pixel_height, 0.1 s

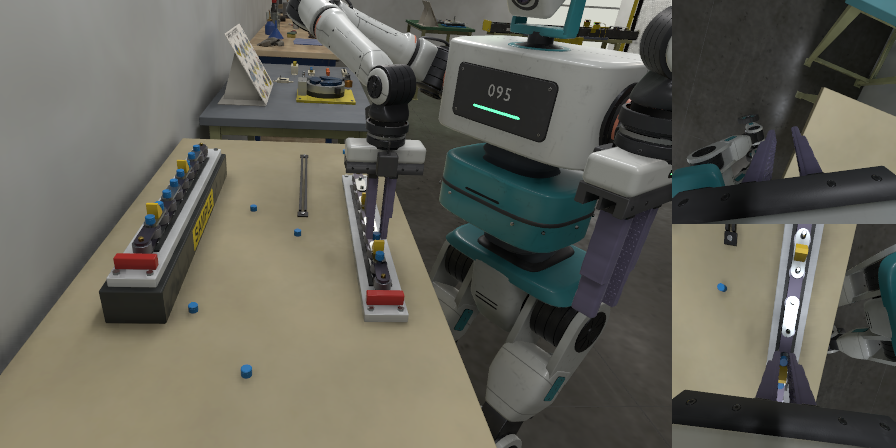R 95 405 758, 0 100 0, 100 0 5, 14. L 298 292 418, 0 100 0, -84 0 -54, 29. Base. Camera 479, 2 46 89, 100 -5 0

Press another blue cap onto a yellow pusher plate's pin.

R375232069500500500486 B500500500
